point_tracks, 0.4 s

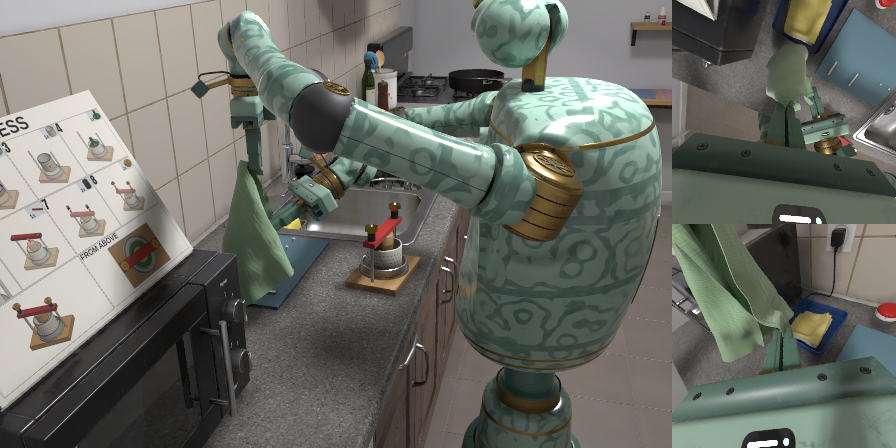R -123 2 1278, -79 58 -20, -45 -33 83, 2. L -143 -111 1150, 3 92 39, 9 -39 92, 2. Base. Camera 726, -4 -92 -39
0: (320.9, 189.6, 1.303)
1: (274.5, 226.0, 1.269)
2: (270.4, 222.3, 1.287)
10: (249.1, 92.6, 1.104)
11: (255.7, 158.5, 1.160)
12: (253.2, 162.2, 1.140)
base: (0.000, 0.000, 0.000)

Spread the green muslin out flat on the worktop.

0: (317.6, 179.9, 1.317)
1: (278.1, 221.8, 1.281)
2: (273.1, 218.8, 1.296)
10: (248.0, 96.5, 1.104)
11: (255.8, 162.3, 1.160)
12: (250.8, 165.6, 1.143)
